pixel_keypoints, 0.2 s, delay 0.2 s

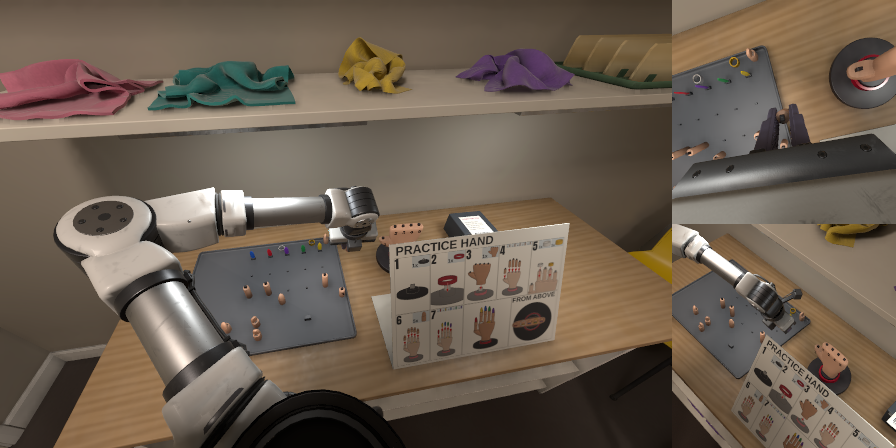R 35 57 674, -5 40 92, 99 -8 8, 15. Base. Camera 629, 0 -74 -67

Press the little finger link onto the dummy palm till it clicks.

R525483506526512506533515492 B500500500
